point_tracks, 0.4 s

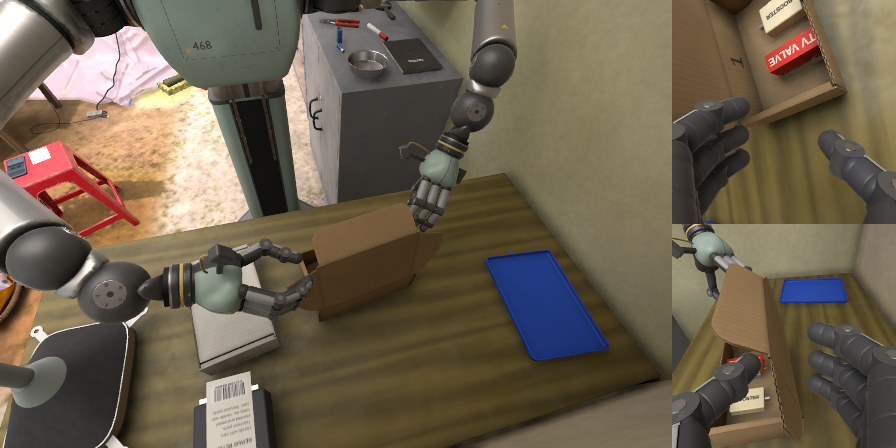R -63 78 474, 91 -3 42, 28 80 -53, 36, tips 0 -27 145, 23 26 147, 0 26 146, -23 26 147. L 171 -22 667, -39 83 39, 4 -41 91, 53, tips 0 36 145, 23 -34 147, 0 -35 146, -23 -34 147. Base. Camera 674, 2 -56 -82
0: (213.7, 280.9, 0.424)
1: (291.7, 257.3, 0.489)
2: (299.0, 288.6, 0.459)
3: (0.000, -0.027, 0.145)
4: (0.023, 0.026, 0.147)
5: (0.000, 0.026, 0.146)
6: (-0.023, 0.026, 0.147)
10: (440.1, 164.3, 0.621)
11: (408.6, 207.4, 0.701)
12: (415.1, 219.8, 0.634)
13: (0.000, 0.036, 0.145)
14: (0.023, -0.034, 0.147)
15: (0.000, -0.035, 0.146)
16: (-0.023, -0.034, 0.147)
base: (0.000, 0.000, 0.000)

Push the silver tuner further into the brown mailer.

0: (213.7, 280.6, 0.423)
1: (291.7, 257.1, 0.489)
2: (299.0, 288.5, 0.459)
10: (395.0, 178.4, 0.611)
11: (389.5, 220.1, 0.704)
12: (372.0, 231.9, 0.653)
13: (0.000, 0.037, 0.145)
